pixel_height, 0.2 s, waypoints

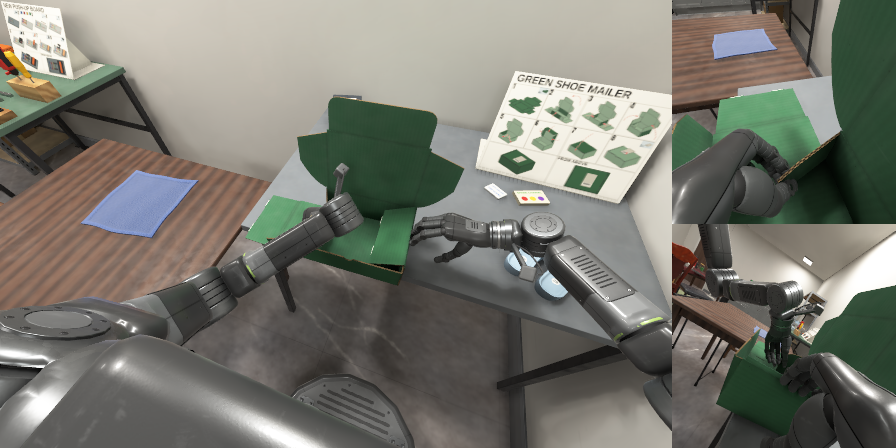R 213 547 350, -53 85 8, -79 -52 33, 64, tips 15 7 124, 22 87 125, 4 85 125, -13 87 122, -27 89 109. L -29 589 472, 32 83 45, 94 -22 -24, 0, tips 19 -43 123, 20 -56 125, 5 -56 125, -12 -46 119, -28 -53 109. Base. Head 20 51. Camera 626, -1 79 62, 100 1 0

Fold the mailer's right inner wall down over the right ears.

R420253058498500497502t500500500i499501501m500502500r500501500l500499500 L327223026498501499500t502463477i500523489m500513494r500500500l500500500 B500500500 E501499
